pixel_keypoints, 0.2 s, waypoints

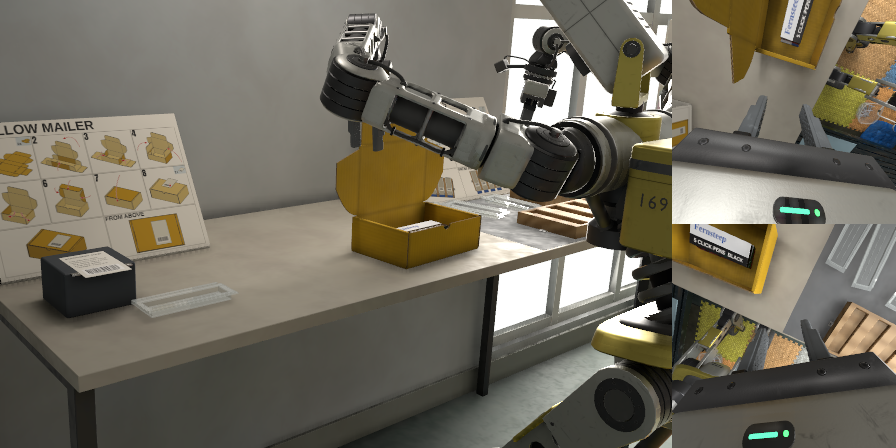R 402 -192 1658, -23 93 28, 22 -23 95, 46. L 59 -156 1457, 4 95 32, 72 19 -66, 46. Base. Camera 474, 4 -96 -26

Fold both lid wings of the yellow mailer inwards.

R687282510672365507667360508 L506280518524373522501366522 B500500500
